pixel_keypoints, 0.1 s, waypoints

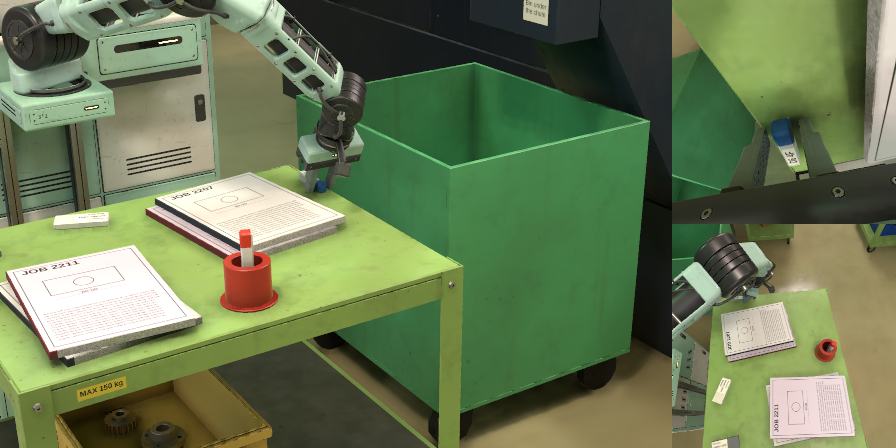R -31 -77 2122, -20 63 75, -89 20 -41, 32. Camera 1645, -2 -92 -39

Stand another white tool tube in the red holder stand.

R496374500487437497478440503
